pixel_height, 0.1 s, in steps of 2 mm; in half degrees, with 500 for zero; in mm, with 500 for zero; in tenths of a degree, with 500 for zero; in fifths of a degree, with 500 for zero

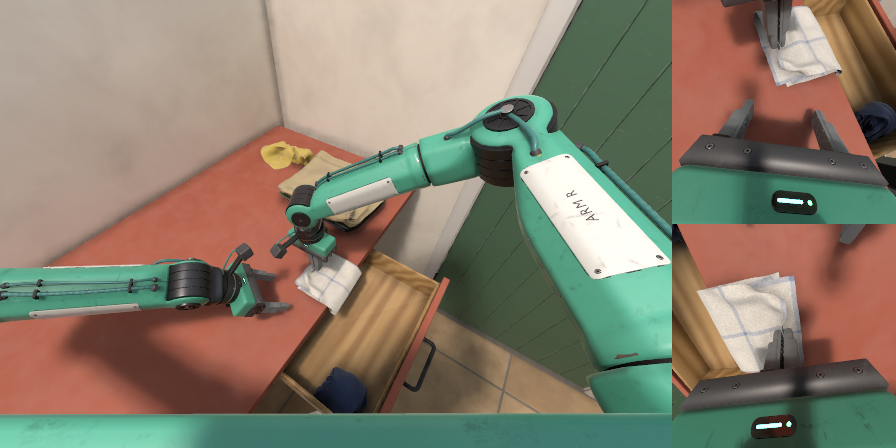R -50 605 395, 6 100 -4, -82 8 56, 2. L -144 597 313, 60 74 32, 48 -1 -88, 79. Base. Head 0 48. Camera 1444, 0 75 67, 100 0 0

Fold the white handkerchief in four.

R316262422498500498498 L275290423 B500500500 E500500
